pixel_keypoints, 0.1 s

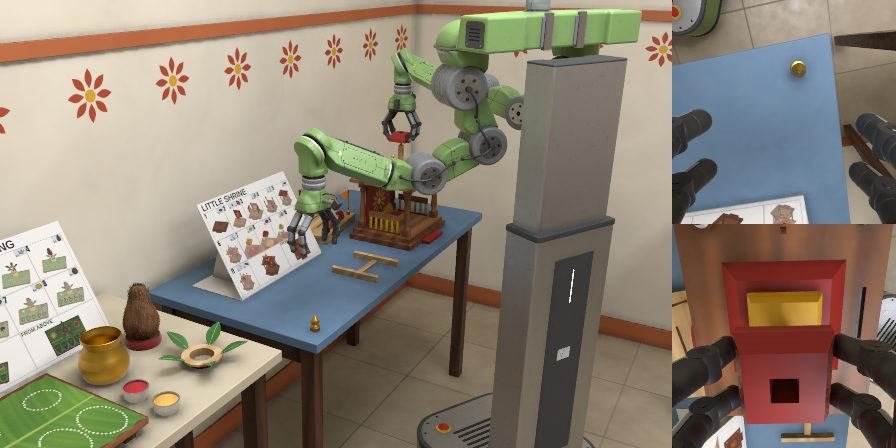R 225 -302 2415, 0 94 35, 86 18 -48, 56, tips 19 -36 147, 18 37 146, -18 36 146, -18 -36 146. L -56 49 1796, 0 94 34, -69 24 -68, 92, tips 19 54 147, 18 -54 147, -18 -54 146, -18 54 147. Base. Camera 895, 0 -94 -34

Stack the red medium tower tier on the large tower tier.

R566323502556371501572375504t500516497i500477495m500477495r500524495 L477461500461537498494518501t500500500i500500500m500500500r500500500 B500500500
